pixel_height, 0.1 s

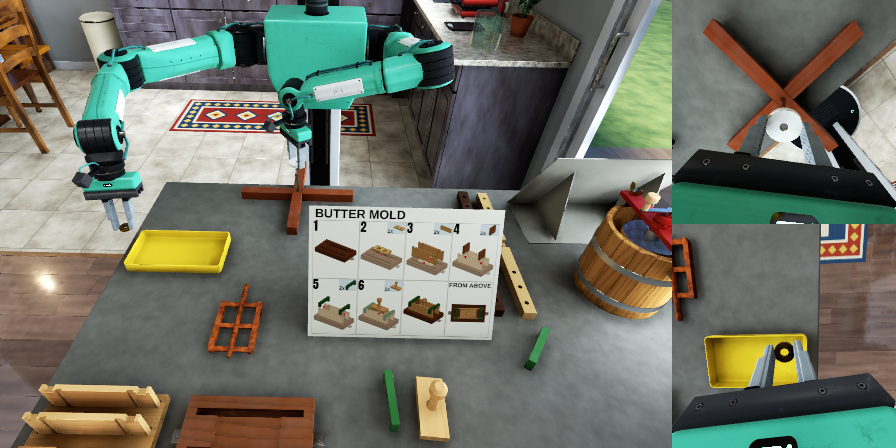R -487 620 703, 4 97 -25, -99 0 -14, 25. L -107 646 1040, 0 100 0, -56 0 83, 45. Base. Camera 787, 1 65 76, 100 -2 0

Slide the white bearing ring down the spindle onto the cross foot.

R123223168500500500475 L294161136500500501490 B500500500
